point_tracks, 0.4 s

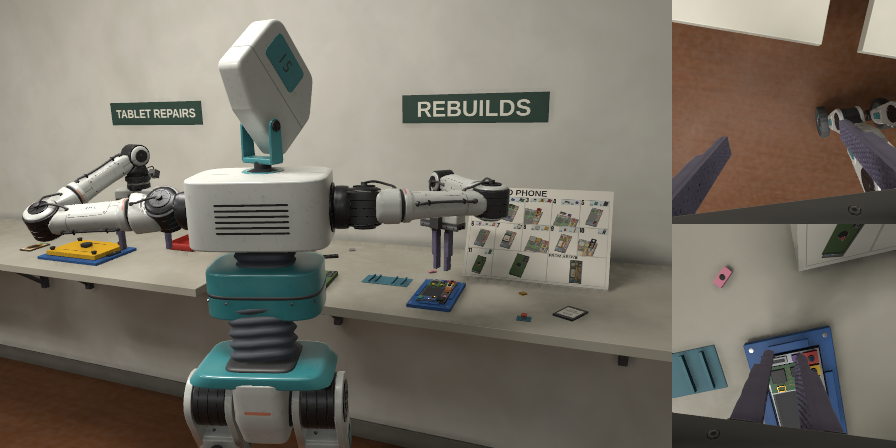R 321 125 1736, 3 97 24, 72 14 -68, 25. L -551 59 1666, 4 97 24, 99 -1 -11, 128. Base. Camera 616, -4 -97 -24
0: (441.5, 225.7, 1.708)
1: (434.8, 262.8, 1.752)
2: (447.4, 265.7, 1.721)
10: (140.1, 202.9, 1.637)
11: (169.5, 243.2, 1.658)
12: (120.7, 243.5, 1.674)
base: (0.000, 0.000, 0.000)

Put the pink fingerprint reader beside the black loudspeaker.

0: (433.5, 223.2, 1.809)
1: (429.3, 257.5, 1.860)
2: (437.4, 261.6, 1.817)
10: (140.1, 202.9, 1.637)
11: (169.5, 243.3, 1.658)
12: (120.7, 243.6, 1.674)
